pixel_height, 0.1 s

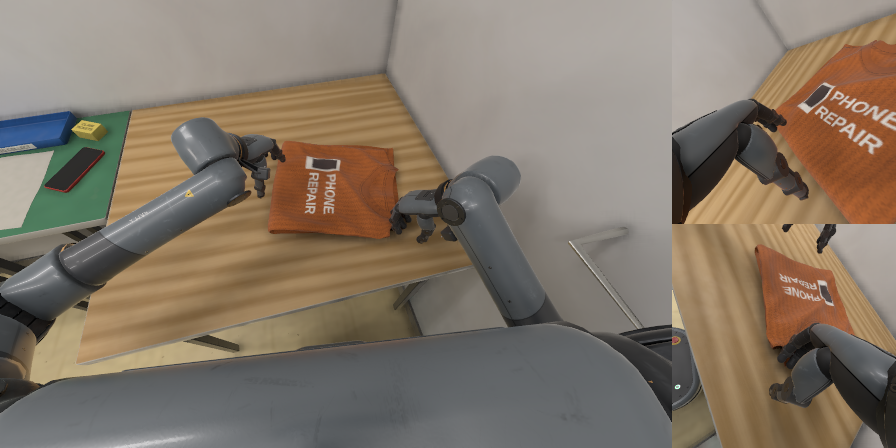R 171 528 286, 12 98 -15, -73 19 65, 35, tips 17 21 123, 26 72 125, 6 72 124, -15 72 121. L -159 477 418, 1 100 7, -27 7 -96, 94, tips 17 9 123, 29 -101 125, 6 -102 125, -18 -102 121. Base. Camera 564, 0 86 50, 100 0 0

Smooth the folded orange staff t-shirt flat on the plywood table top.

R409230041501501497499t500499500i500500500m500500500r500500500 L271180078497489501501t500500501i500499500m500500500r500500500 B500500500
